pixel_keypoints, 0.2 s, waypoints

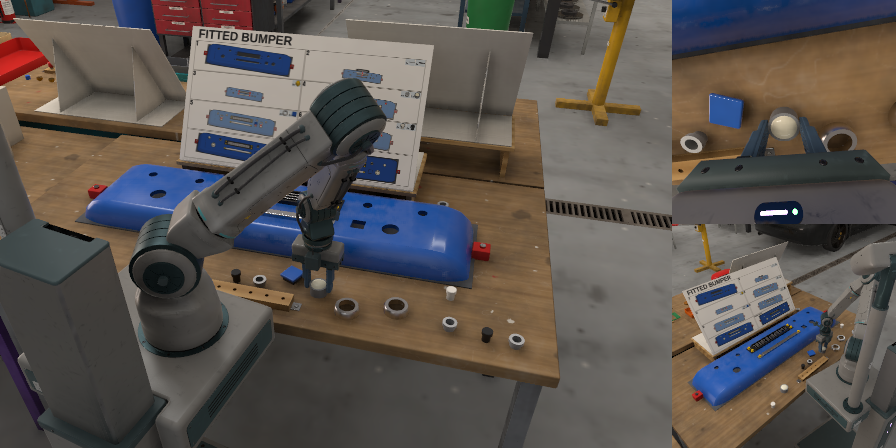R -41 142 1309, -1 82 57, 95 18 -25, 43. Base. Camera 890, 0 -82 -57

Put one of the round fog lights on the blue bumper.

R481528500471585499492591501 B500500500
